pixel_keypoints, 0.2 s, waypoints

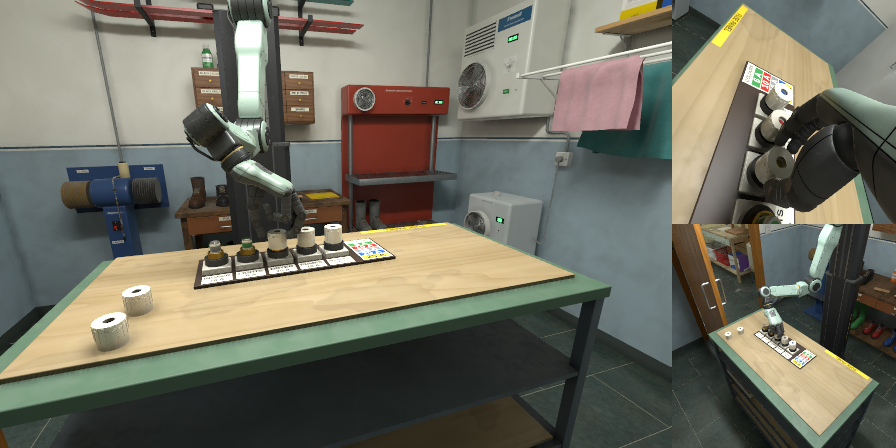R -137 14 725, 2 96 27, 100 -2 2, 47, tips 19 23 149, 31 89 150, 8 89 150, -13 48 80. Base. Camera 300, -2 -96 -27

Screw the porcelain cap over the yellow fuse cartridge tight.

R436429500427508500452507499t500505500i500495500m500495500r500501499 B500500500
